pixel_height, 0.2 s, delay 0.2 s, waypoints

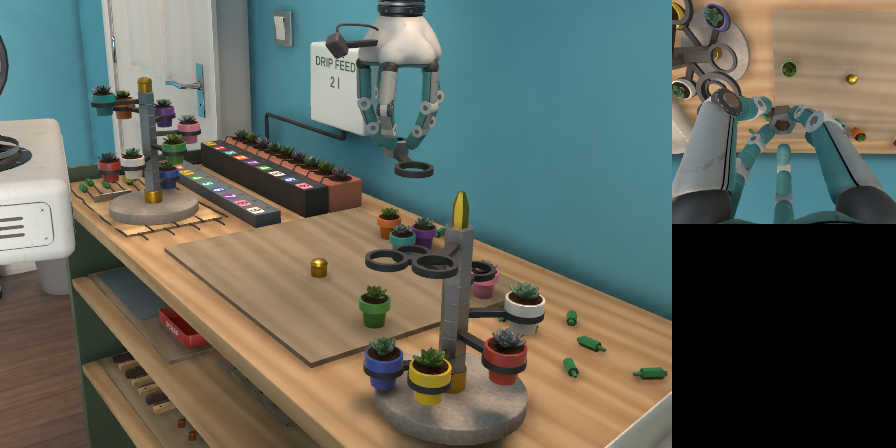R 81 217 990, 0 100 0, 33 0 94, 54, tips 0 -35 147, 20 -4 152, 20 29 146, -21 28 147, -20 -4 152. Camera 504, 0 33 94, 100 0 0

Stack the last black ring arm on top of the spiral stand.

R431127316499468500499t500499500i484501493m500500500r500501500l516502493
